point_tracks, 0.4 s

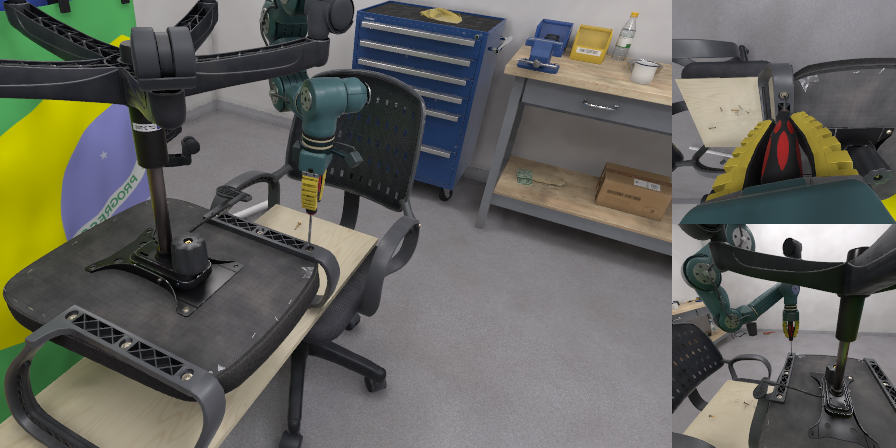R -51 -47 1043, -11 81 58, -23 54 -81, 17. Base. Camera 1425, 7 -83 -55
0: (315.8, 150.7, 0.974)
1: (313.3, 196.7, 1.058)
2: (308.7, 205.4, 1.028)
base: (0.000, 0.000, 0.000)

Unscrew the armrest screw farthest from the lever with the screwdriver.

0: (316.2, 156.1, 0.976)
1: (312.4, 202.2, 1.057)
2: (310.5, 208.2, 1.038)
